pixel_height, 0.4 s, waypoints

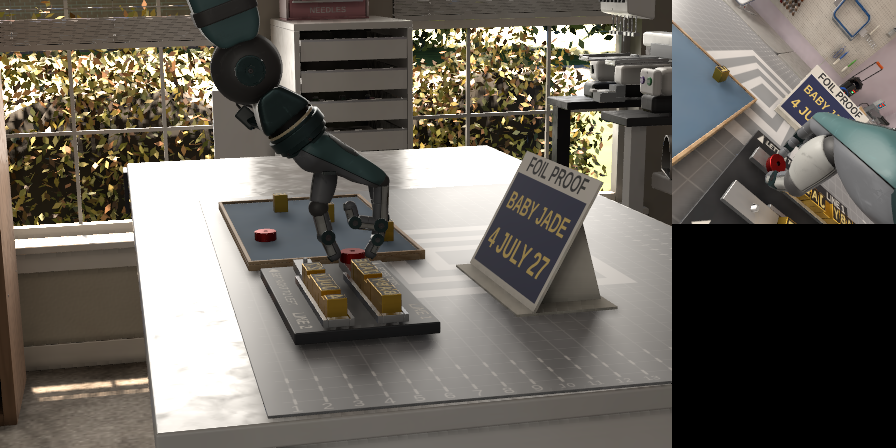R 13 300 1226, 0 100 0, 98 0 19, 14, tips 16 26 124, 15 67 125, 7 44 70. Base. Camera 348, 0 22 98, 100 2 0

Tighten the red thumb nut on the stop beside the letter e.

R352247048500500500497t483503500i516497500m500500500 B500500500
